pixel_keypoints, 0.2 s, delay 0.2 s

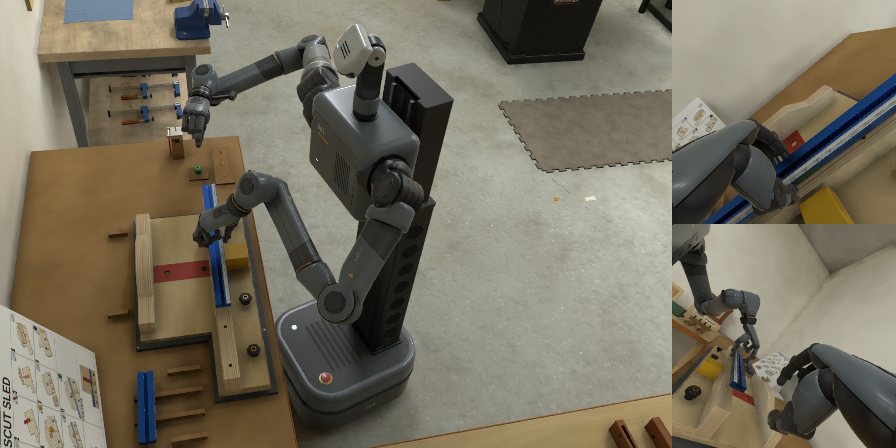R -399 -236 1905, -12 99 7, -1 7 -100, 20, tips 17 21 124, 26 71 125, 6 44 75, -13 40 67. L -316 40 1742, -9 68 72, 97 -9 21, 31, tips 16 -23 123, 26 -71 124, 6 -71 124, -14 -43 56. Base. Camera 1454, 8 -69 -72

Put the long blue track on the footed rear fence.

R366314500363377502360376498t500500500i500500500m500500499r500500500 L376479506386525505373528507t503476493i499512497m500511496r500501501 B500500500
